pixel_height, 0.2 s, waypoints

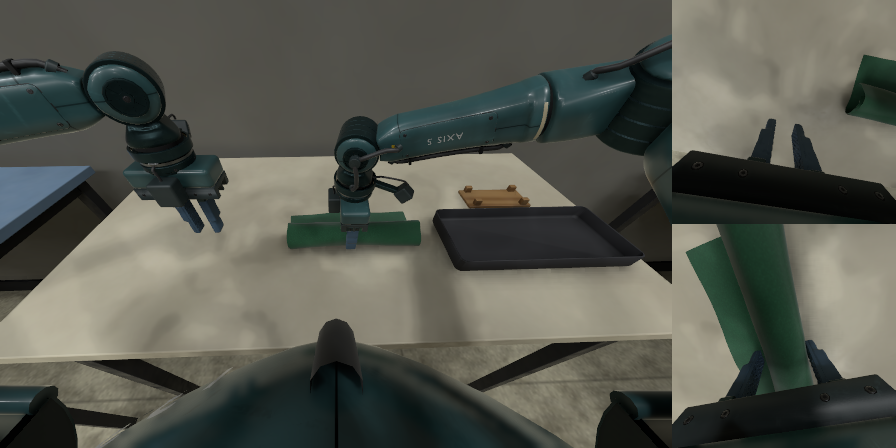R 30 354 332, -1 99 13, 2 13 -99, 58. L -225 277 277, 0 100 1, 100 0 3, 24. Base. Head 0 45. Camera 380, 0 71 71, 100 0 0

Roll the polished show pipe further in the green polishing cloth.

R350221057500499500497 L206223103 B500500500
